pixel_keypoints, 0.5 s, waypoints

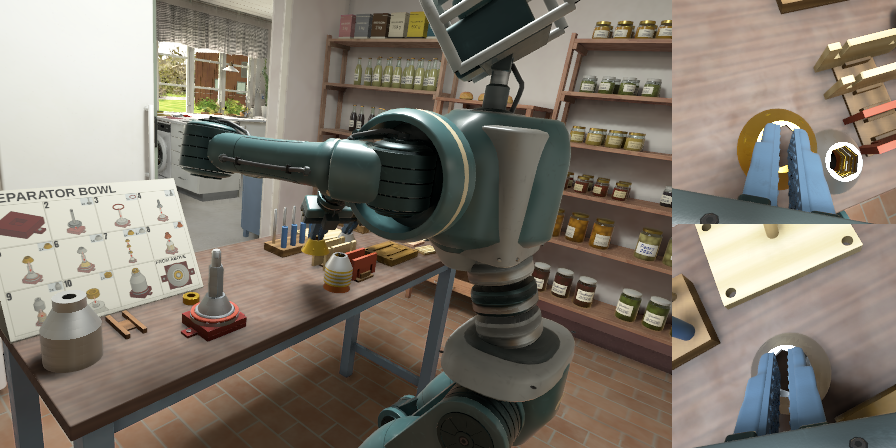R 36 19 1373, -39 62 69, 85 -6 53, 9. L -46 26 1056, -28 61 74, 94 0 35, 9. Base. Camera 470, 10 -95 -28

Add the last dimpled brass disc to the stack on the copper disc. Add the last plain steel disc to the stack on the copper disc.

R526471500506508498515507502 L515471522507517521494517519 B500500500
